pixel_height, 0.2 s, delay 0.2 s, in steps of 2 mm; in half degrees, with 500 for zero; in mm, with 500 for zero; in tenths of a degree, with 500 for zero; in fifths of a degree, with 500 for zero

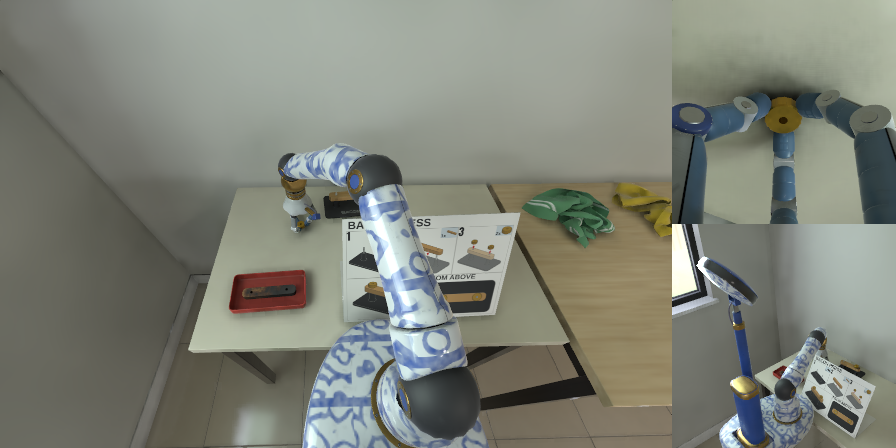R -123 719 565, -1 100 0, -97 -1 -26, 23, tips 0 -20 146, 16 10 146, -17 10 146. Base. Head -1 52. Camera 1595, 0 79 62, 100 0 0

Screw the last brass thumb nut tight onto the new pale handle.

R300220447500492500485t500507497i490494495m509495496 E499500
